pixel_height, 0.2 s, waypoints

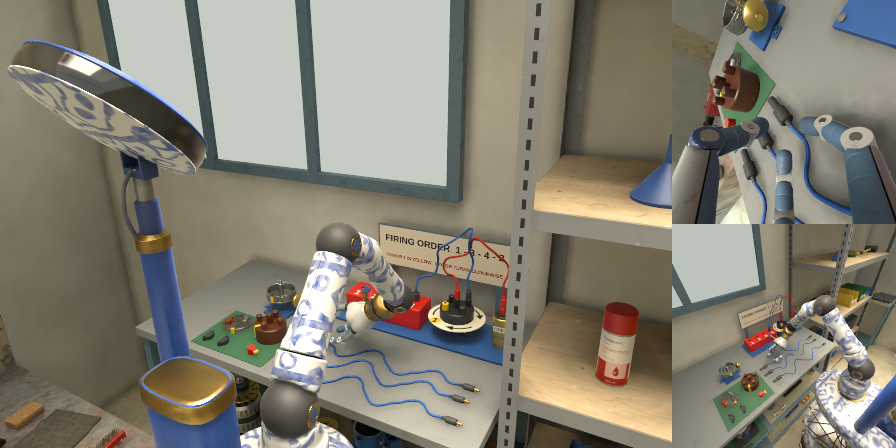R -49 826 1327, -70 58 41, 51 81 -29, 36, tips 0 -26 147, 23 13 147, -22 13 146. Base. Camera 879, -2 36 93, 100 5 0

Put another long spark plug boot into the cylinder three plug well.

R333328052500501500501t500500500i500500500m500500500 B500500500
